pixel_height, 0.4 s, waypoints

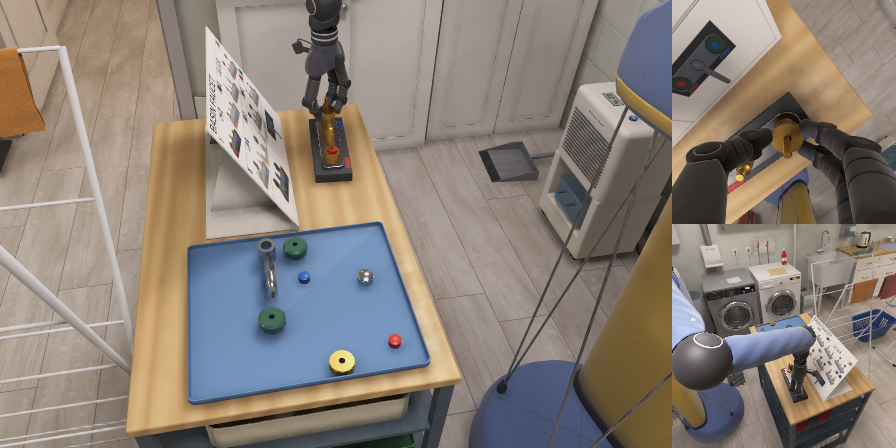R -25 760 1211, 0 100 0, 59 0 81, 31, tips 0 -25 176, 15 28 178, -15 28 178. Camera 837, 0 69 73, 100 0 0

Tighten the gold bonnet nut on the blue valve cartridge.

R325108078500588500485t500510496i500490497m500492497
